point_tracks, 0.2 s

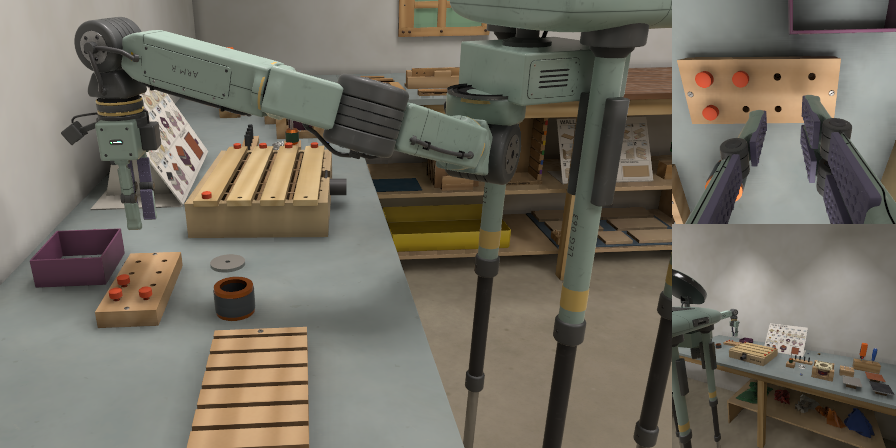R -300 -17 930, 2 92 38, -4 -38 92, 29. Base. Camera 455, -1 -93 -38
0: (123.8, 134.0, 0.884)
1: (131.8, 217.8, 0.907)
2: (140.1, 206.0, 0.952)
base: (0.000, 0.000, 0.000)

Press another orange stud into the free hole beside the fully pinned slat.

0: (108.0, 152.2, 0.856)
1: (115.9, 238.4, 0.878)
2: (125.1, 225.4, 0.924)
